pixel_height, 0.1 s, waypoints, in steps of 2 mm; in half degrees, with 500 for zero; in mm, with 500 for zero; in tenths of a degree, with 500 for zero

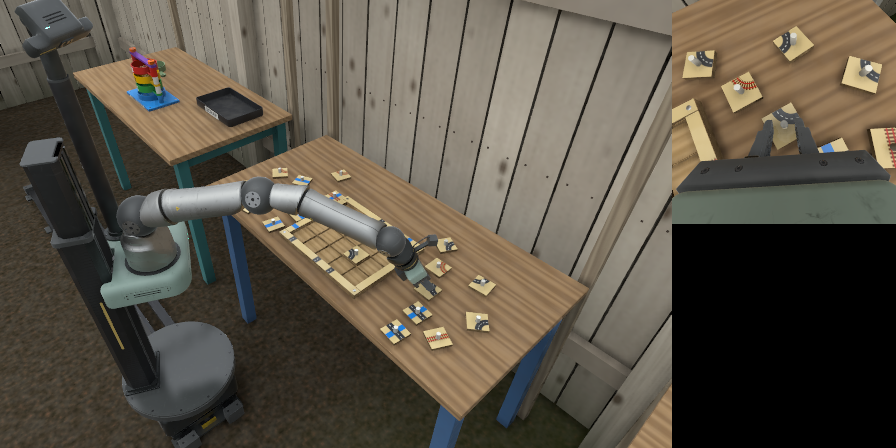R 255 985 923, 54 83 16, 27 0 -96, 30. Base. Camera 1809, 0 64 77, 100 0 0

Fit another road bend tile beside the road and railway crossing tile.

R426284406500499500500 B500500500
